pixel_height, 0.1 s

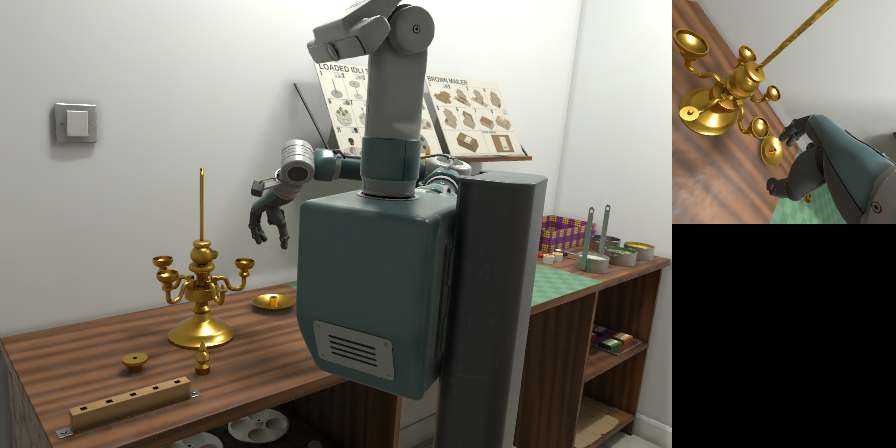R -132 303 1220, 16 97 19, -77 0 64, 58, tips 15 10 124, 24 83 125, 7 83 125, -10 40 66, -21 39 59. Base. Camera 534, 1 21 98, 100 -5 0

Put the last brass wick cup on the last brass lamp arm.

R287241219500513500501i500500500r500500499l500500500 B500500500
